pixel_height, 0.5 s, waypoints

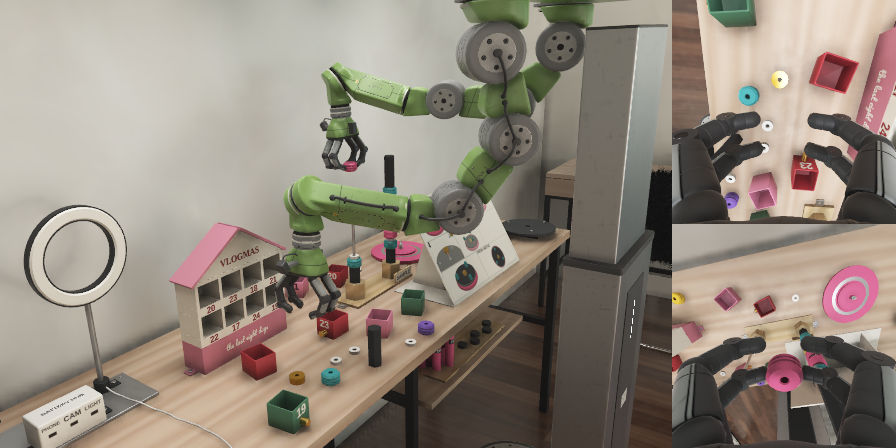R 15 339 1655, 5 100 -2, 74 -2 68, 33, tips 18 -25 130, 18 24 130, -18 25 131, -18 -25 131. L -87 543 1137, -6 99 -9, -82 0 58, 46, tips 18 31 131, 18 -31 130, -18 -31 131, -18 31 131. Base. Camera 674, -1 29 96, 100 4 0

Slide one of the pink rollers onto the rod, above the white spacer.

R353178336497468499501i500500500m500493497r500506498 L305313131500501500499t500500499i500500500m500500499r500500500 B500500500
